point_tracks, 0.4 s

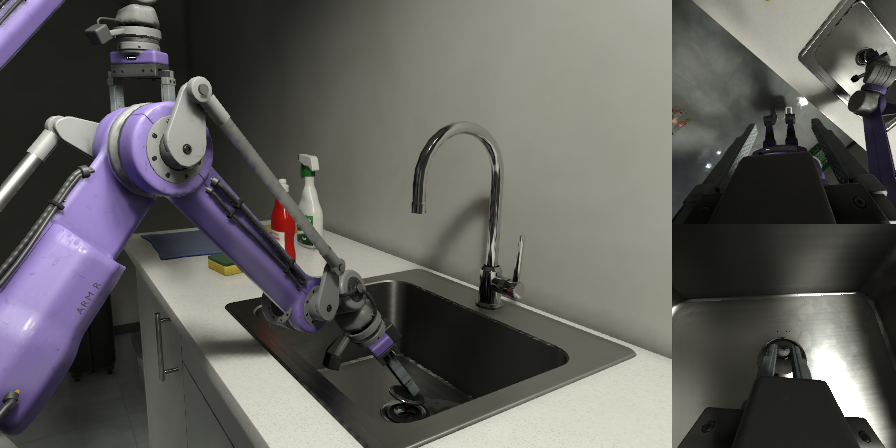R 133 295 901, 54 76 37, 36 19 -92, 20. L -313 -137 803, 0 98 20, 97 5 -24, 80. Camera 1263, 0 -98 -20
0: (374.1, 339.7, 0.857)
1: (402.1, 378.3, 0.919)
2: (412.7, 388.9, 0.883)
10: (138.9, 63.2, 0.780)
11: (171.5, 139.9, 0.791)
12: (118.2, 139.2, 0.815)

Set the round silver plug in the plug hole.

0: (371.9, 354.8, 0.860)
1: (399.9, 392.9, 0.921)
2: (409.4, 403.1, 0.888)
10: (139.0, 63.2, 0.780)
11: (171.5, 140.0, 0.791)
12: (118.2, 139.3, 0.816)
